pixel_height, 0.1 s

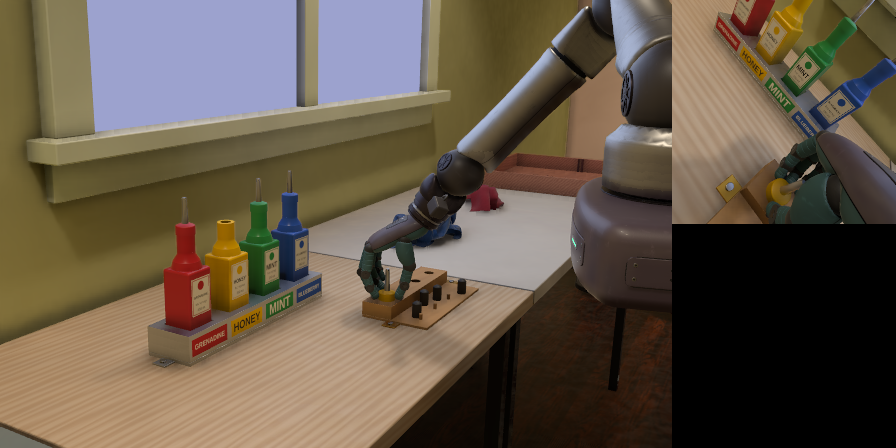R 91 416 1227, 0 100 0, -98 0 20, 24, tips 15 26 124, 21 65 125, 4 64 125, -12 57 122, -27 60 109. Base. Camera 458, 0 24 97, 100 -1 0

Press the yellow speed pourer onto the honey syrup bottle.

R386289046500500500483t501513497i500495499m500499499r500502500l501502500 B500500500
